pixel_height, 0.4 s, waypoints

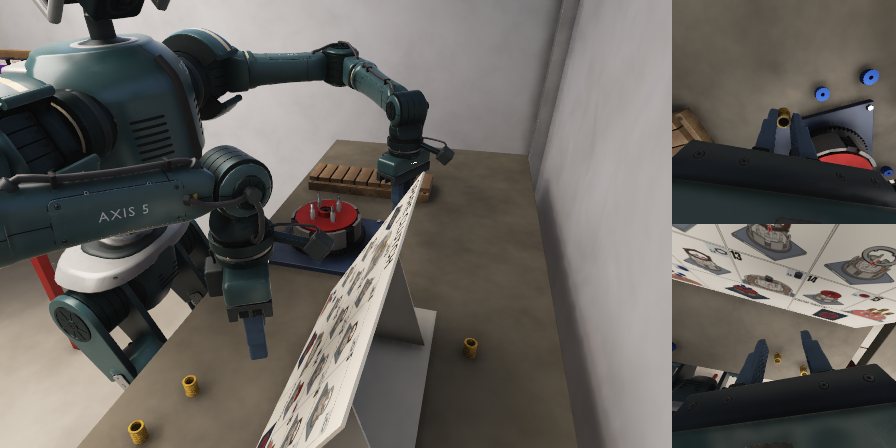R -110 394 391, -1 100 0, 19 0 -98, 45. L 126 447 797, 1 100 0, -73 0 -68, 18. Base. Camera 531, -2 52 85, 100 3 0

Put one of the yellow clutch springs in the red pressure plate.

L349189139500500501482
